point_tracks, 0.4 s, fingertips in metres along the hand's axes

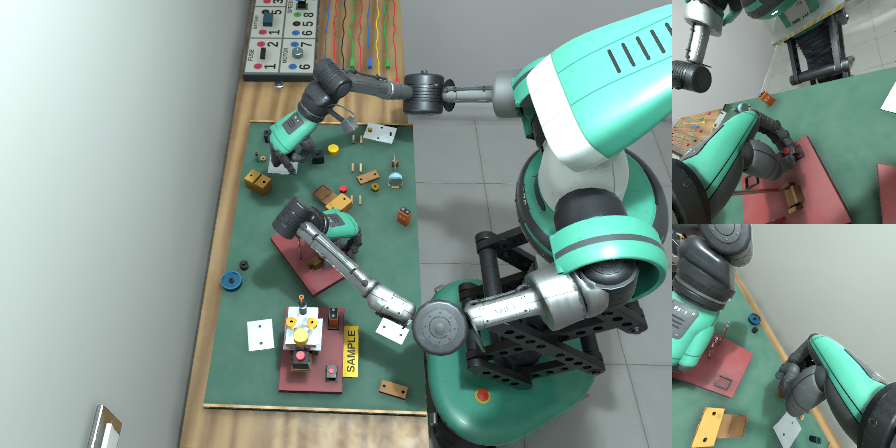R -92 -118 1271, 0 56 83, -88 39 -27, 0, tips 21 44 80, 18 48 125, 6 43 74, -10 40 66, -22 39 59. L 14 62 1290, 0 57 82, -83 46 -32, 12, tips 16 -34 124, 24 -61 125, 7 -61 125, -10 -43 56, -22 -42 51. Base. Camera 1157, 0 -57 -82
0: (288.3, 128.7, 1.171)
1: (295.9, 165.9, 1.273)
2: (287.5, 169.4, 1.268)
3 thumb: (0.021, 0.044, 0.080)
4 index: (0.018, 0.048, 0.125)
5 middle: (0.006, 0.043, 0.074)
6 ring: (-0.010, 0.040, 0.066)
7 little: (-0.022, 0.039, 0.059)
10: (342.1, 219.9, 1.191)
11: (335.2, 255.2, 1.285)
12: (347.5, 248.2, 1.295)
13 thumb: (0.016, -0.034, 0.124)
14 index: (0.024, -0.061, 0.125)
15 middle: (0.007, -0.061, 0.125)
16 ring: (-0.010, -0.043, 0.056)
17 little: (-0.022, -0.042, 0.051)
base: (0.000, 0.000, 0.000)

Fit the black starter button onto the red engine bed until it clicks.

0: (288.4, 128.7, 1.171)
1: (295.9, 165.9, 1.273)
2: (287.5, 169.4, 1.268)
3 thumb: (0.021, 0.045, 0.080)
7 little: (-0.022, 0.038, 0.060)
10: (354.6, 223.8, 1.198)
11: (338.2, 255.1, 1.292)
12: (345.7, 251.4, 1.301)
13 thumb: (0.018, -0.061, 0.113)
14 index: (0.021, -0.047, 0.121)
15 middle: (0.006, -0.049, 0.120)
17 little: (-0.021, -0.041, 0.051)
